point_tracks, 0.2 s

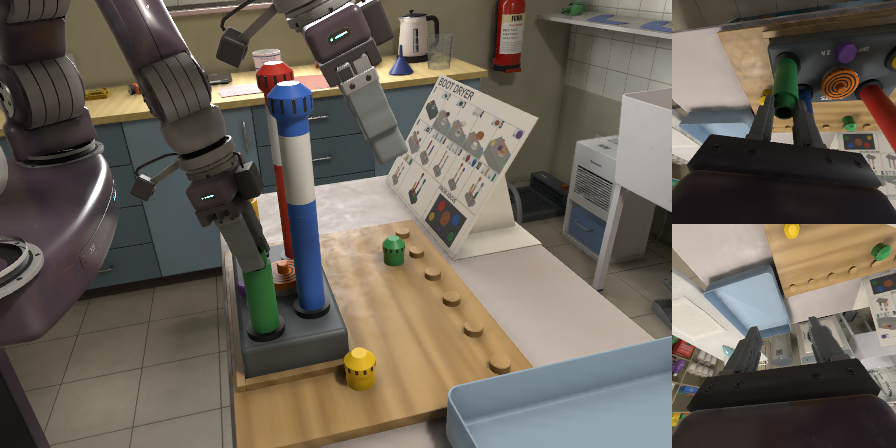R 43 -88 499, 44 77 46, -13 -45 88, 66. L -107 38 668, 32 85 42, 7 -46 88, 29. Base. Camera 538, -7 -89 -46
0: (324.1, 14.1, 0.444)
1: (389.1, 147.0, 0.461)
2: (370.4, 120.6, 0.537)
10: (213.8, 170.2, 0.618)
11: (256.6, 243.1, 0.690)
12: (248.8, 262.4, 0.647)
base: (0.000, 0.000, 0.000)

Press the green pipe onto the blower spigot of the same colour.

0: (324.5, 14.3, 0.444)
1: (388.2, 145.2, 0.466)
2: (371.9, 122.2, 0.532)
10: (213.9, 169.4, 0.617)
11: (258.0, 239.2, 0.697)
12: (247.4, 265.3, 0.639)
